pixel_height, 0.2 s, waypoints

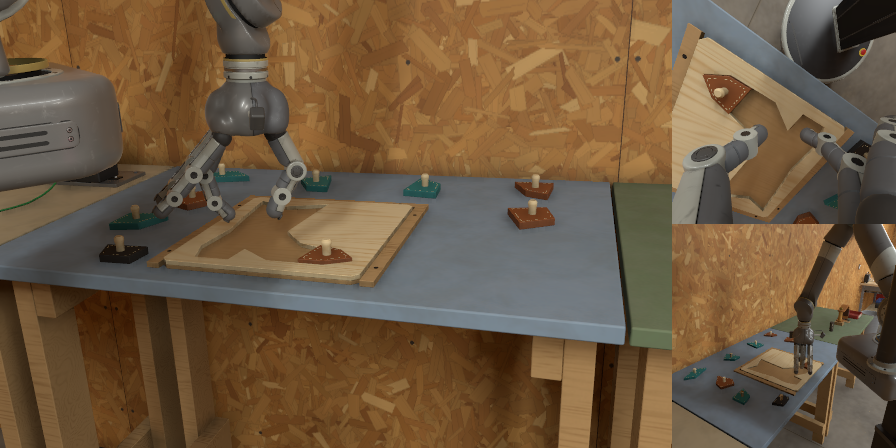R -134 278 949, -5 100 -1, -98 -5 -20, 43, tips 0 -34 175, 30 122 160, 0 32 178, -30 122 160. Base. Camera 366, -1 31 95, 100 5 0

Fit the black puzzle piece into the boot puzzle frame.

R205203088500502501500t500500500i500503497m500500500r500503497 B500500500
